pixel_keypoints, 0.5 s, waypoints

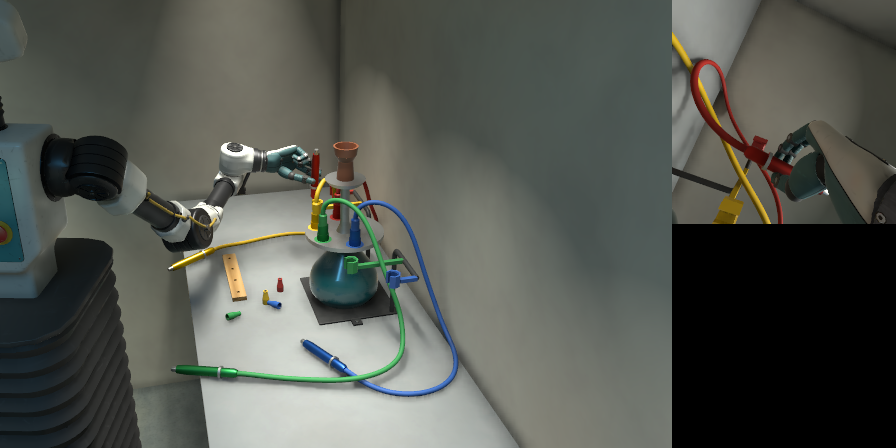R -59 -125 1808, 86 44 -26, 47 -47 75, 15, tips 15 29 124, 24 58 126, 6 59 125, -10 42 56, -22 41 51. Base. Camera 922, 1 -90 -44

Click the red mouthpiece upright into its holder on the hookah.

R447392499483413498487409493t503528490i497485494m499488494r500500500l501500501 B500500500
